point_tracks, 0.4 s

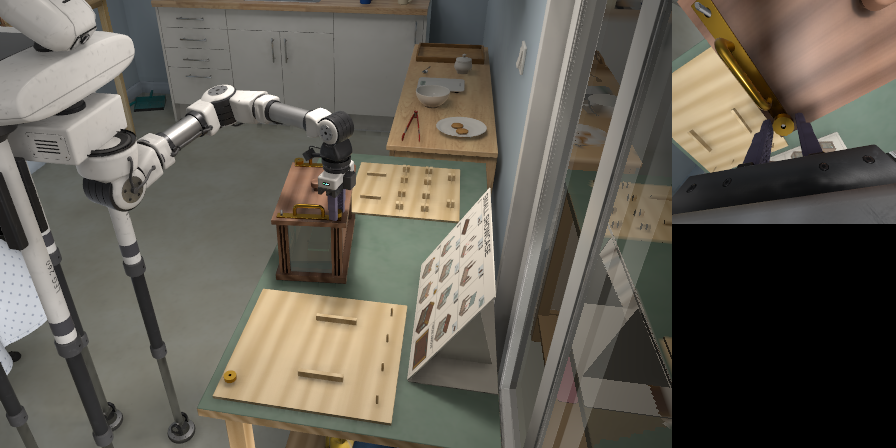R 2 -32 1415, 1 84 55, 42 -50 76, 32. Base. Camera 965, -1 -84 -55
0: (335.4, 167.5, 1.349)
1: (331.5, 215.4, 1.395)
2: (340.2, 205.4, 1.434)
base: (0.000, 0.000, 0.000)

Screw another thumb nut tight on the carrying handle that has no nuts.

0: (334.9, 167.6, 1.349)
1: (340.0, 215.4, 1.395)
2: (331.0, 205.6, 1.434)
